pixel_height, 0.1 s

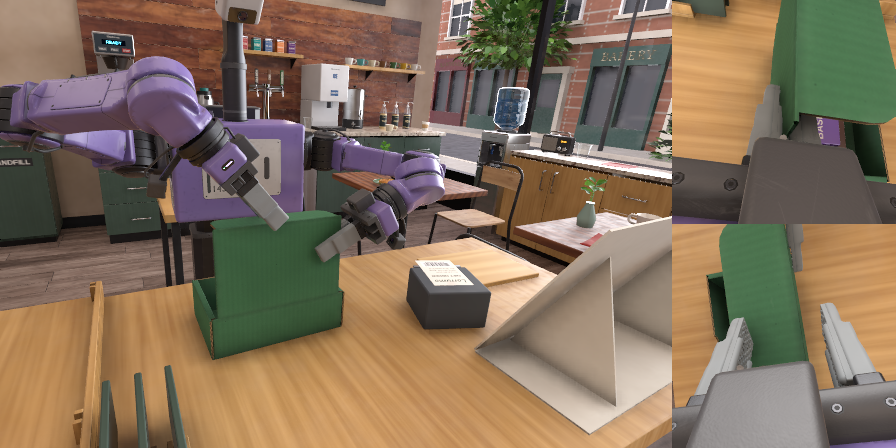R -93 177 575, 57 77 29, 47 -1 -88, 59. L -10 246 608, -78 49 -38, -43 1 90, 9. Base. Camera 401, 2 31 95, 100 -5 0

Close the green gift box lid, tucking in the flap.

R268218214501499500499 L322253146501500500491
